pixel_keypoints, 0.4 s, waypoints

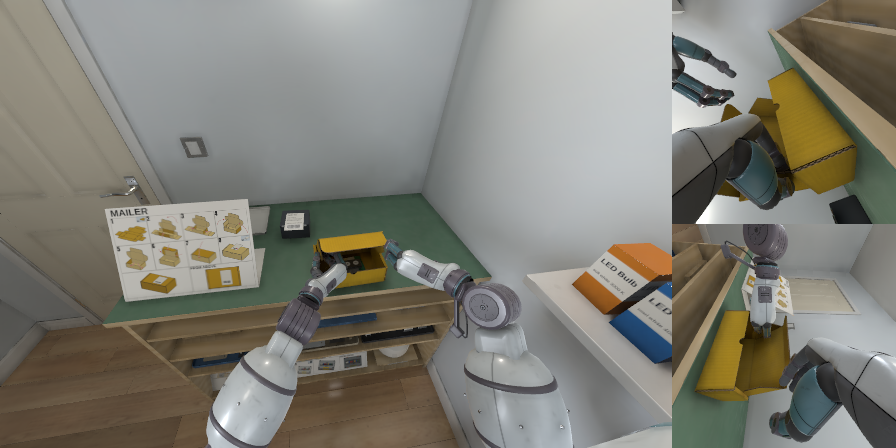R 199 87 657, 3 -22 98, -92 -38 -5, 45, tips 22 25 153, 30 91 154, 6 91 154. L -41 102 745, -29 -53 80, -95 27 -17, 0, tips 21 -40 153, 28 -58 153, 6 -59 154. Base. Camera 1530, 0 -78 -62

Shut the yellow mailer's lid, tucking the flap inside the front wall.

R568504465567532456547506484t500500500i500499500 L497583502484546502490543502t505485496i500510496m500503498 B500500500
